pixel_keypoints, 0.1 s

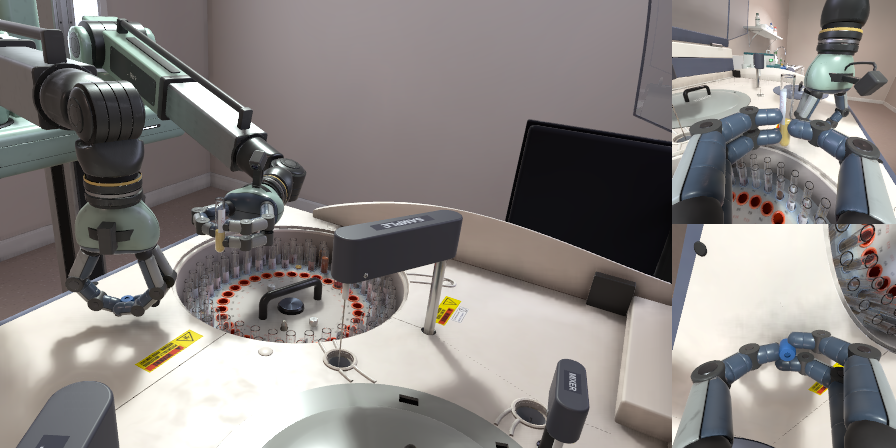R -258 107 647, -8 92 39, 99 4 12, 0, tips 0 -11 130, 12 12 131, -12 -2 127. L -151 14 689, -26 37 -89, -96 -17 21, 4, tips 0 12 130, 12 -9 131, -12 -9 131. Camera 388, 8 -92 -40

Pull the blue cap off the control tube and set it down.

R283506505280639504300639505t500504499i500490496m500502501 L420469500376512499390517501t500484489i500513492m500513492
